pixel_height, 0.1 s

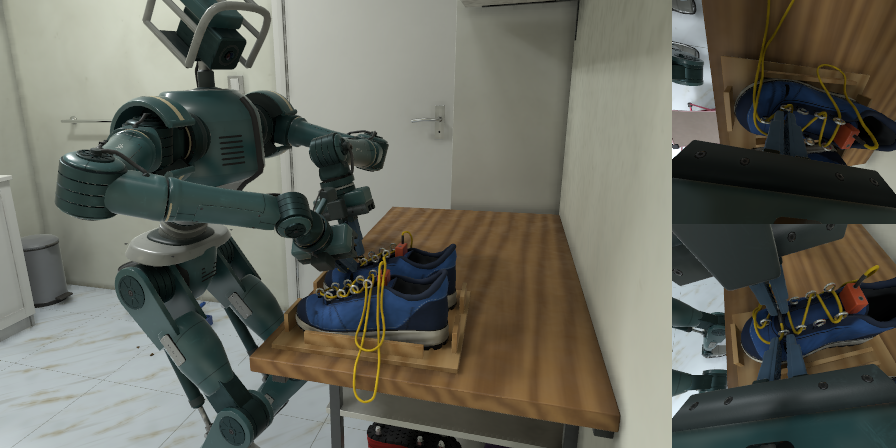R 13 348 948, 44 66 61, 89 -25 -37, 9. L 32 333 1000, 25 97 -9, 89 -26 -38, 4. Base. Camera 435, -1 27 96, 100 3 0

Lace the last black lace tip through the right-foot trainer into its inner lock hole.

R345262094499501500501 L356245108498500501497 B500500500
